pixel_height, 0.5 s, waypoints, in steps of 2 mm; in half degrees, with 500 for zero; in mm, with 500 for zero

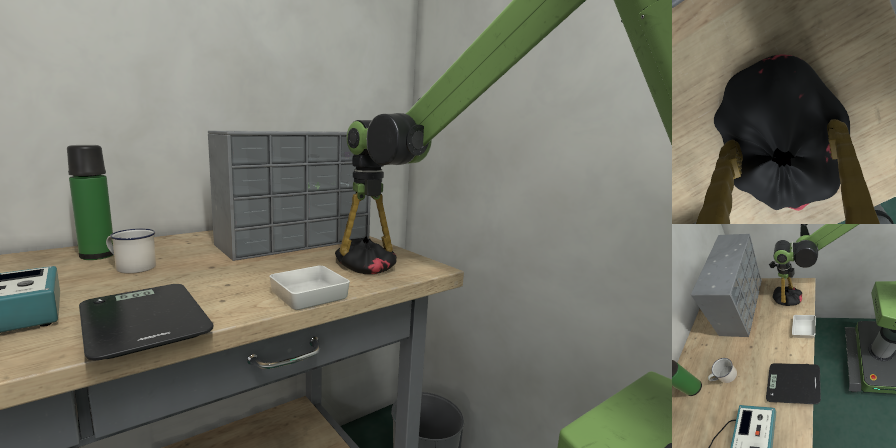R 75 276 928, 1 100 1, 97 -1 24, 90. Camera 1211, 0 23 97, 100 -1 0

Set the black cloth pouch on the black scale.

R365250466500500501480
